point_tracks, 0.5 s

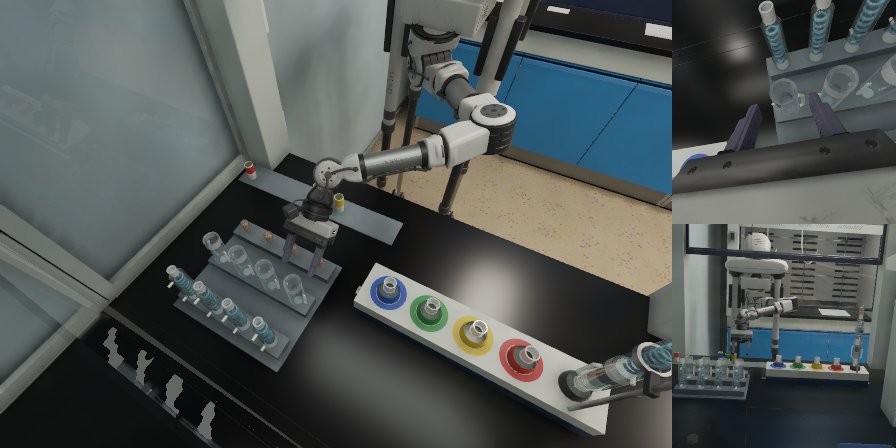R -87 94 783, -32 92 24, -87 -39 32, 62. Base. Camera 862, -4 -57 -82
0: (313.4, 215.9, 0.754)
1: (312.4, 270.9, 0.770)
2: (283.3, 256.0, 0.796)
base: (0.000, 0.000, 0.000)

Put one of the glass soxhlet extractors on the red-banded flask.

0: (307.9, 233.5, 0.765)
1: (307.1, 287.4, 0.781)
2: (278.6, 272.1, 0.807)
